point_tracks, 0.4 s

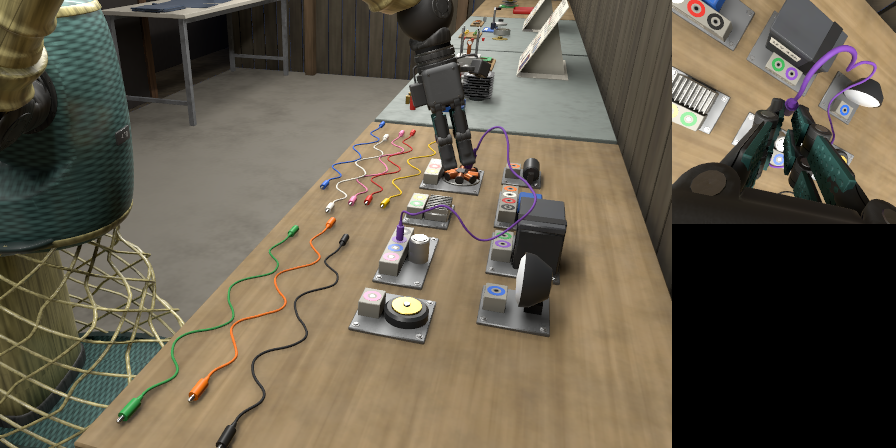R 198 -112 968, 27 93 25, -6 27 -96, 12. Base. Camera 501, 0 -90 -44
0: (439.7, 82.0, 0.938)
1: (454.6, 153.0, 0.983)
2: (457.2, 156.1, 0.953)
base: (0.000, 0.000, 0.000)

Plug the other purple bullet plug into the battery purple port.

0: (456.3, 130.3, 0.944)
1: (489.7, 191.5, 0.980)
2: (488.8, 196.1, 0.963)
